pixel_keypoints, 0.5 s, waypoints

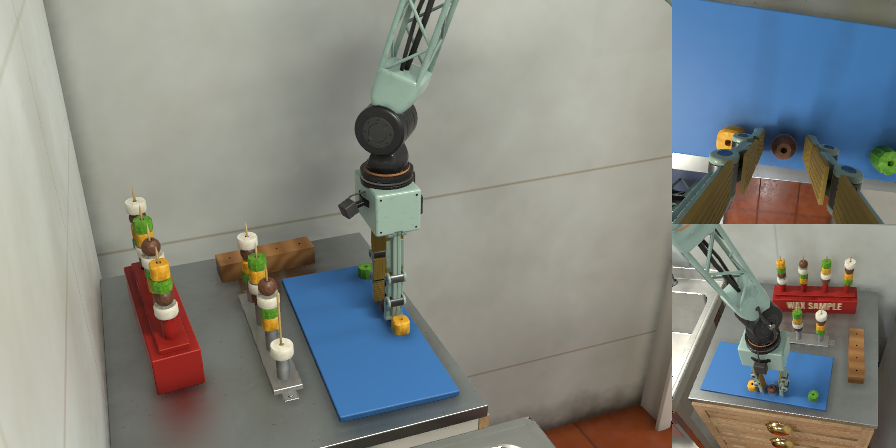R 94 136 1345, 4 88 47, -28 -44 85, 52. Camera 1689, -3 -88 -47

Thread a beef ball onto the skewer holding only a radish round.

R550526501554621510545601493
